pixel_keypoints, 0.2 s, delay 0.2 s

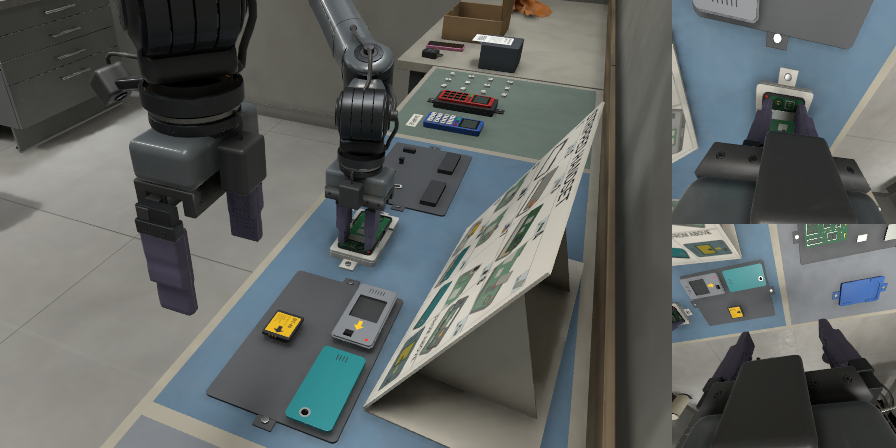R -101 28 460, -2 83 56, -37 51 -77, 94. L 34 20 885, -2 83 56, -92 -23 31, 34. Base. Camera 540, 2 -83 -56

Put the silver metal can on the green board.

R361349500 L523419500501510503540526497 B500500500
